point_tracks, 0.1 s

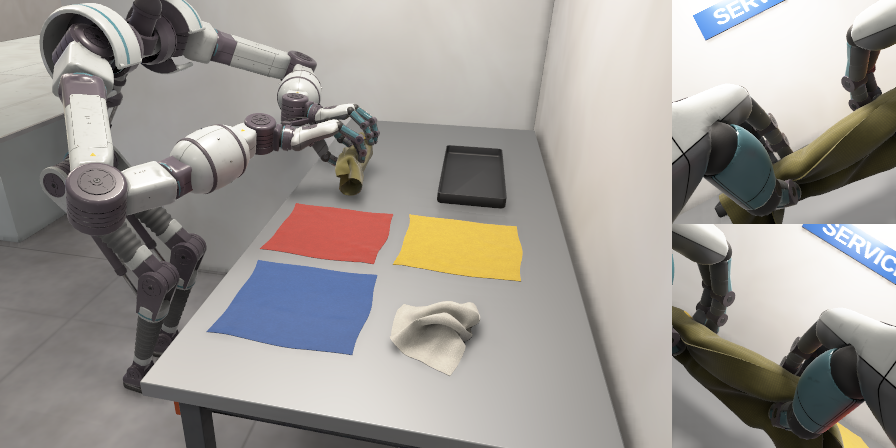R 45 -167 1445, 71 65 28, 71 -62 -33, 22, tips 21 37 153, 30 79 155, 6 80 155. L 83 -229 1565, 64 77 -1, -64 54 54, 25, tips 21 -33 154, 30 -78 154, 5 -79 155. Base. Camera 1435, 0 -90 -44
0: (319.6, 127.4, 1.411)
1: (346.5, 164.6, 1.452)
2: (358.0, 154.0, 1.438)
3: (0.021, 0.037, 0.153)
4: (0.030, 0.079, 0.155)
5: (0.006, 0.080, 0.155)
10: (337.2, 110.4, 1.566)
11: (358.9, 147.6, 1.577)
12: (369.5, 137.7, 1.552)
13: (0.021, -0.033, 0.154)
14: (0.030, -0.078, 0.154)
15: (0.005, -0.079, 0.155)
base: (0.000, 0.000, 0.000)

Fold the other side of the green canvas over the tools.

0: (327.0, 125.4, 1.403)
1: (350.8, 163.7, 1.449)
2: (359.1, 157.9, 1.441)
3: (0.021, 0.049, 0.150)
4: (0.030, 0.068, 0.152)
5: (0.006, 0.079, 0.154)
10: (344.2, 108.3, 1.558)
11: (362.7, 147.0, 1.572)
12: (370.7, 141.7, 1.557)
13: (0.021, -0.038, 0.153)
14: (0.030, -0.076, 0.154)
15: (0.005, -0.078, 0.154)
